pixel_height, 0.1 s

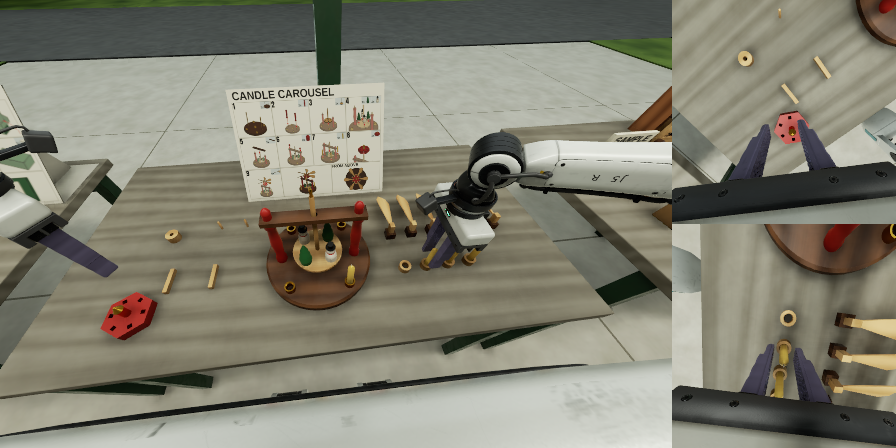R 222 451 266, 0 100 0, -11 0 99, 33. L -429 355 194, 0 100 0, 91 0 -41, 46. Base. Head -6 52. Camera 503, 0 78 62, 100 0 0

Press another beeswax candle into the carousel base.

R431254052500500500467 L094261148 B500500500
